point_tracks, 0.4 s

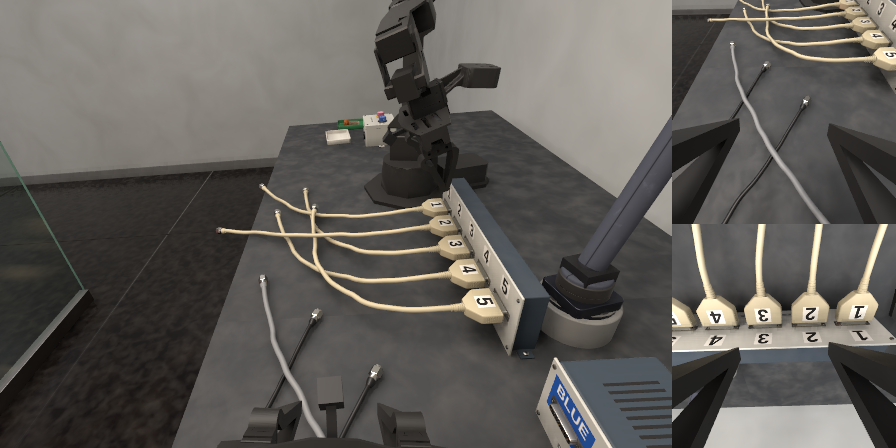R 162 -77 574, 41 78 47, -2 -51 86, 66. L 3 163 308, 4 9 100, 100 1 -4, 66. Camera 414, -8 -85 -52
0: (415.0, 102.0, 0.517)
1: (446.5, 185.5, 0.537)
2: (431.7, 163.6, 0.611)
10: (331.2, 519.2, 0.189)
11: (389.5, 418.2, 0.307)
12: (287.1, 415.4, 0.310)

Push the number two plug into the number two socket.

0: (413.5, 95.0, 0.505)
1: (445.8, 180.5, 0.525)
2: (430.7, 158.8, 0.599)
10: (331.1, 519.4, 0.189)
11: (389.6, 418.4, 0.307)
12: (287.2, 415.6, 0.310)
